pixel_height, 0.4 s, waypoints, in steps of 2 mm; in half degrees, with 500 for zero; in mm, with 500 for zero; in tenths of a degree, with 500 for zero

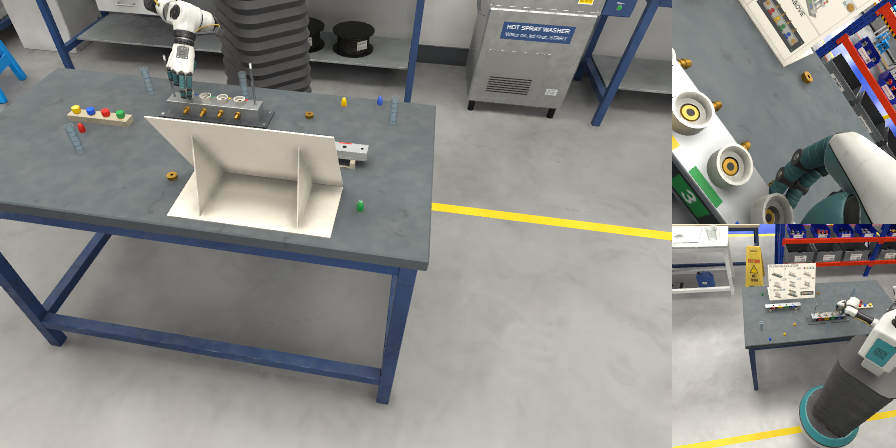R -461 739 1308, -18 98 -3, 8 -2 -100, 27, tips 15 25 124, 24 67 126, 7 66 125, -10 43 56, -22 42 51. Base. Camera 1663, 1 71 70, 100 -1 0

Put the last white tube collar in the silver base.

R187093459500500500486t501517496i499491497m499493498r500500500l501500500 B500500500
